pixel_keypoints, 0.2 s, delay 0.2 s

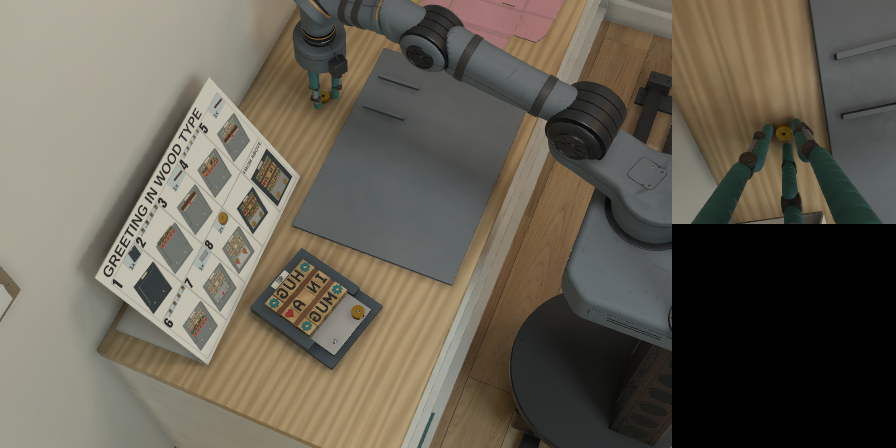R -27 -268 1983, 2 45 89, 100 -9 2, 34. Base. Camera 1644, -6 -47 -88

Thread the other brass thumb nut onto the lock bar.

R484253502474307502497304502 B500500500
